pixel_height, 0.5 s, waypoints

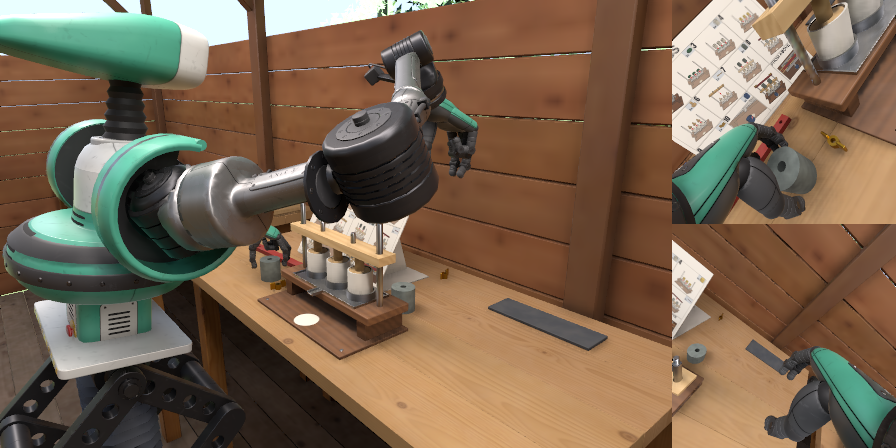R 185 166 864, 0 100 0, 81 0 59, 60, tips 15 9 124, 23 84 125, 6 84 125, -10 40 66, -21 39 59. L -205 504 1326, 0 100 0, -98 0 -22, 70, tips 15 -4 124, 24 -89 126, 6 -89 126, -10 -40 66, -21 -40 59. Base. Camera 553, -1 28 96, 100 3 0

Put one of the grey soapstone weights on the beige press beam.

Rt500500500r500500500l500500500 L269261050500500500482t500490500i500507500m500510500l500500500 B500500500
